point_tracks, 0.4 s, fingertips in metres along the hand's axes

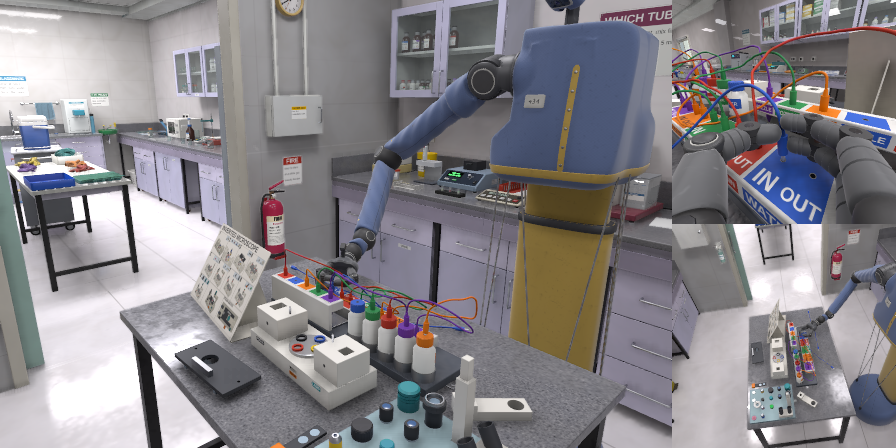R -14 193 1496, -27 32 -91, -96 -3 28, 2, tips 0 -15 159, 15 5 160, -15 14 161. Base. Camera 690, -1 -96 -27
0: (340.5, 267.9, 1.605)
1: (334.0, 283.2, 1.493)
2: (327.5, 282.7, 1.499)
3 thumb: (0.000, -0.015, 0.159)
4 index: (0.015, 0.005, 0.160)
5 middle: (-0.015, 0.014, 0.161)
base: (0.000, 0.000, 0.000)

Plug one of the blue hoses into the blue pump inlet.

0: (340.6, 268.8, 1.605)
1: (333.7, 284.1, 1.493)
2: (327.8, 283.7, 1.499)
3 thumb: (0.000, -0.010, 0.156)
4 index: (0.015, 0.001, 0.158)
5 middle: (-0.015, 0.009, 0.159)
